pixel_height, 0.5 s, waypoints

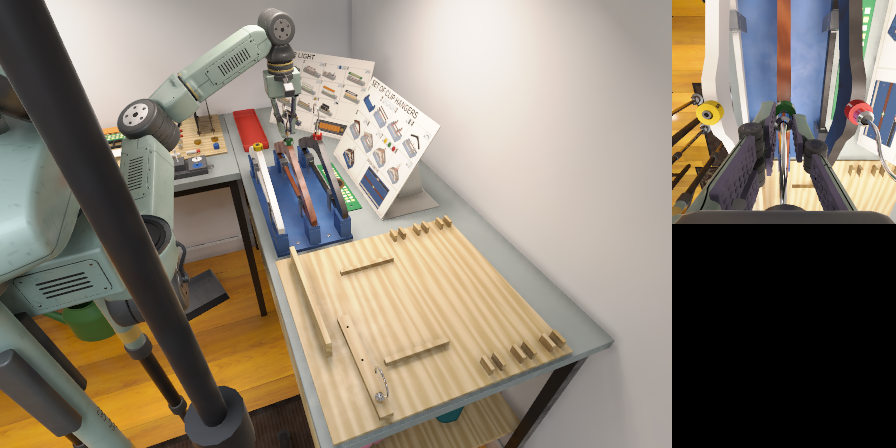R -143 434 945, -1 100 1, 95 1 33, 15. Base. Camera 681, -2 63 77, 100 3 0

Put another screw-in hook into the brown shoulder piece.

R286130238500500500485 B500500500
